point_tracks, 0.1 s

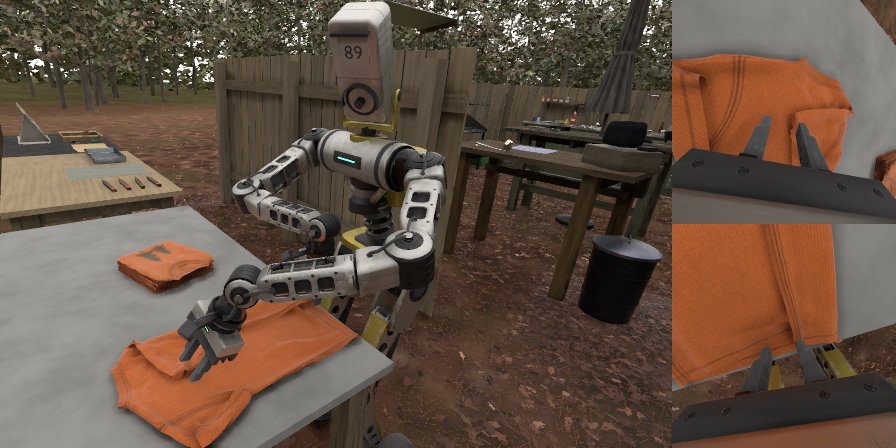R -63 188 967, -17 86 47, -62 -47 63, 35. L -275 269 702, -56 77 30, -60 -63 49, 36. Base. Camera 1347, 6 -93 -35
0: (317.8, 257.1, 0.910)
1: (317.2, 300.9, 0.950)
2: (305.1, 288.5, 0.985)
10: (220.4, 320.4, 0.667)
11: (184.9, 352.4, 0.716)
12: (196.9, 376.3, 0.689)
base: (0.000, 0.000, 0.000)

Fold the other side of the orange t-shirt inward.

0: (323.3, 252.0, 0.887)
1: (323.9, 298.2, 0.922)
2: (310.1, 285.0, 0.961)
10: (220.5, 310.2, 0.653)
11: (188.6, 348.1, 0.702)
12: (201.0, 372.4, 0.667)
